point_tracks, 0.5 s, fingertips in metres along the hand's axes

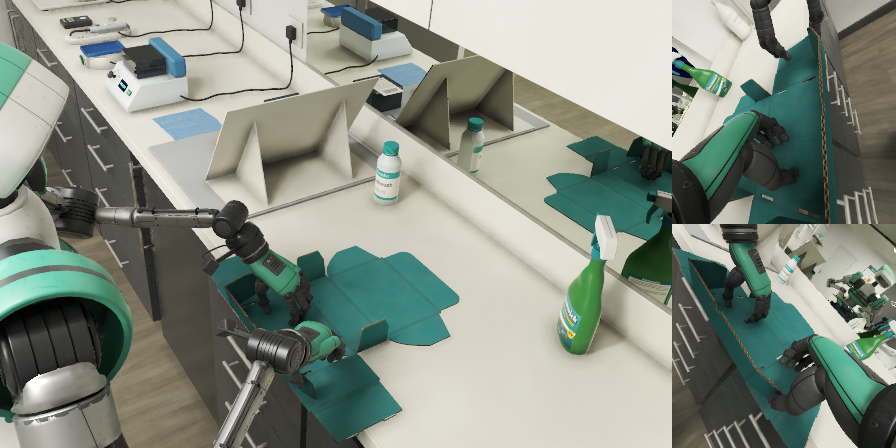R -48 247 1193, 5 70 71, 45 -65 62, 49, tips 15 14 124, 21 78 125, 4 78 125, -12 78 122, -28 80 109. L -110 179 1364, 1 76 65, -89 -29 35, 43, tips 15 -17 124, 21 -75 125, 4 -76 125, -12 -77 122, -28 -79 109. Base. Camera 956, 5 -82 -58
0: (302.2, 323.5, 1.108)
1: (298.2, 380.5, 1.172)
2: (316.9, 349.9, 1.214)
3 thumb: (0.015, 0.014, 0.124)
4 index: (0.021, 0.078, 0.125)
5 middle: (0.004, 0.078, 0.125)
6 ring: (-0.012, 0.078, 0.122)
7 little: (-0.028, 0.080, 0.109)
10: (275.8, 269.6, 1.286)
11: (266.2, 307.4, 1.375)
12: (293.4, 318.2, 1.353)
13 thumb: (0.015, -0.017, 0.124)
14 index: (0.021, -0.075, 0.125)
15 middle: (0.004, -0.076, 0.125)
16 ring: (-0.012, -0.077, 0.122)
17 little: (-0.028, -0.079, 0.109)
base: (0.000, 0.000, 0.000)

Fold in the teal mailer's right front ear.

0: (306.2, 296.6, 1.144)
1: (302.3, 354.5, 1.205)
2: (313.3, 325.4, 1.251)
3 thumb: (0.015, 0.017, 0.124)
5 middle: (0.004, 0.078, 0.126)
6 ring: (-0.012, 0.077, 0.122)
10: (275.9, 274.4, 1.293)
11: (264.5, 310.9, 1.383)
12: (292.9, 322.8, 1.360)
13 thumb: (0.015, -0.017, 0.125)
14 index: (0.022, -0.081, 0.127)
15 middle: (0.004, -0.077, 0.125)
